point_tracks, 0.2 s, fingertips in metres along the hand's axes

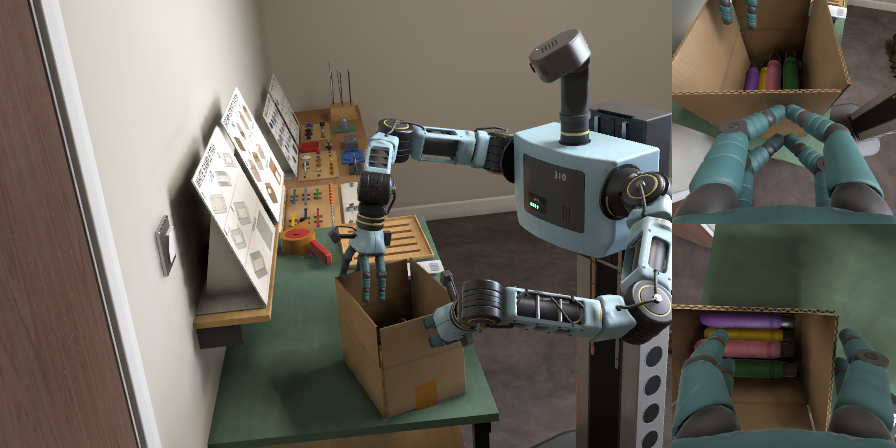R 56 133 1695, -12 95 29, -36 -31 88, 112, tips 19 -66 131, 19 66 131, -19 66 132, -19 -67 131. L 206 211 1505, -18 35 92, 94 -21 26, 0, tips 19 8 131, 19 -5 131, -19 -6 131, -19 6 131. Base. Camera 1756, -11 -92 -37
0: (367.6, 231.8, 1.660)
1: (372.6, 295.4, 1.637)
2: (349.4, 272.4, 1.753)
3 thumb: (0.019, -0.066, 0.131)
4 index: (0.019, 0.066, 0.131)
5 middle: (-0.019, 0.066, 0.132)
6 ring: (-0.019, -0.067, 0.131)
10: (461.3, 316.2, 1.394)
11: (445.6, 329.8, 1.507)
12: (436.3, 332.4, 1.502)
13 thumb: (0.019, 0.008, 0.131)
14 index: (0.019, -0.005, 0.131)
15 middle: (-0.019, -0.006, 0.131)
16 ring: (-0.019, 0.006, 0.131)
base: (0.000, 0.000, 0.000)

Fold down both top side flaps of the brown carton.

0: (368.8, 233.7, 1.651)
1: (373.5, 297.7, 1.628)
2: (350.6, 274.5, 1.743)
6 ring: (-0.019, -0.066, 0.131)
10: (454.1, 310.0, 1.417)
11: (439.2, 323.9, 1.530)
12: (430.0, 326.4, 1.524)
13 thumb: (0.019, 0.005, 0.130)
14 index: (0.019, -0.001, 0.129)
15 middle: (-0.019, -0.002, 0.129)
16 ring: (-0.019, 0.002, 0.129)
